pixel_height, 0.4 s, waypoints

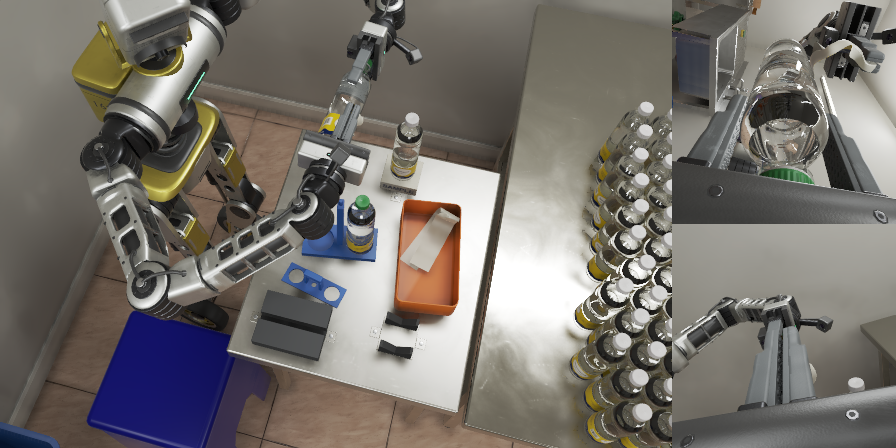R 28 918 644, 33 0 95, 94 5 -33, 2. L 34 1014 767, -37 0 -93, 0 -100 0, 57. Base. Camera 1393, 0 90 43, 100 0 0

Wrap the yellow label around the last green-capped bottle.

R349108485500500500498 L352087381499500501490 B500500500
